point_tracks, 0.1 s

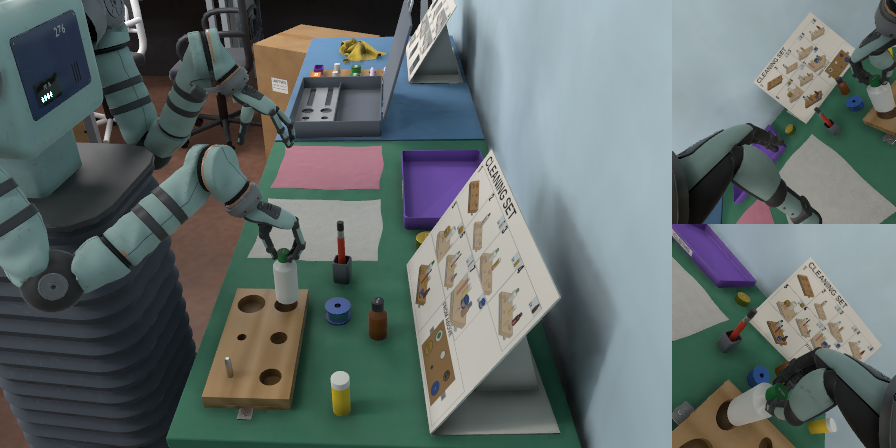R -92 53 1060, 5 84 54, 100 0 -8, 14, tips 13 25 104, 20 52 105, 5 51 105. L -142 -164 1200, 4 84 54, -99 -5 15, 81, tips 13 10 103, 18 -89 104, 3 -90 105. Base. Camera 763, -4 -84 -54
0: (275.7, 193.7, 0.996)
1: (272.9, 252.9, 1.062)
2: (292.2, 252.9, 1.059)
3: (0.013, 0.025, 0.104)
4: (0.020, 0.052, 0.105)
5: (0.005, 0.051, 0.105)
10: (257.2, 82.3, 1.135)
11: (239.5, 139.7, 1.208)
12: (288.5, 141.3, 1.192)
13: (0.013, 0.010, 0.103)
14: (0.018, -0.089, 0.104)
15: (0.003, -0.090, 0.105)
base: (0.000, 0.000, 0.000)

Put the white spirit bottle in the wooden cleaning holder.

0: (274.4, 195.4, 1.004)
1: (275.3, 253.9, 1.070)
2: (286.5, 253.9, 1.068)
3: (0.014, 0.043, 0.098)
4: (0.019, 0.044, 0.102)
5: (0.005, 0.042, 0.101)
10: (257.2, 82.3, 1.134)
11: (239.5, 139.7, 1.207)
12: (288.5, 141.2, 1.192)
